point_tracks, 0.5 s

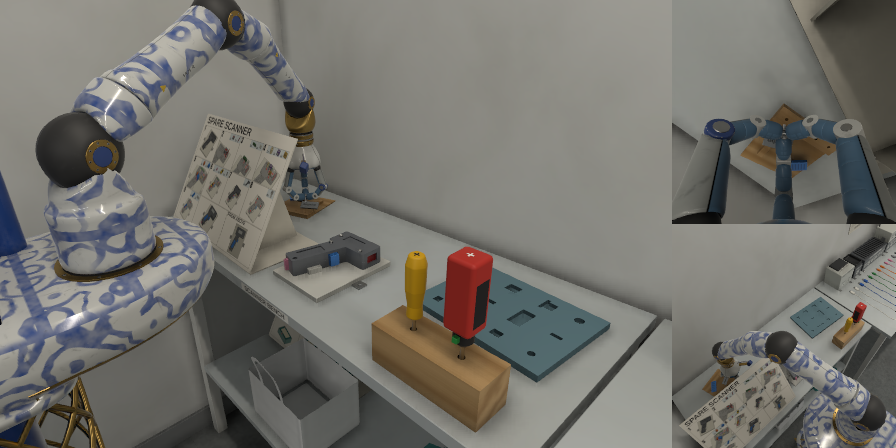R -79 -66 1233, 4 90 43, -91 -15 39, 5, tips 0 -11 132, 9 6 131, -8 4 132. Base. Camera 1303, -5 -91 -42
0: (301.8, 153.8, 1.181)
1: (309.1, 198.4, 1.228)
2: (300.8, 197.2, 1.237)
3: (0.000, -0.011, 0.132)
4: (0.009, 0.006, 0.131)
5: (-0.008, 0.004, 0.132)
base: (0.000, 0.000, 0.000)

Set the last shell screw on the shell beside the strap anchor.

0: (318.3, 152.8, 1.076)
1: (324.2, 201.8, 1.122)
2: (317.4, 200.3, 1.132)
3: (0.000, -0.008, 0.130)
4: (0.006, 0.003, 0.129)
5: (-0.004, 0.002, 0.129)
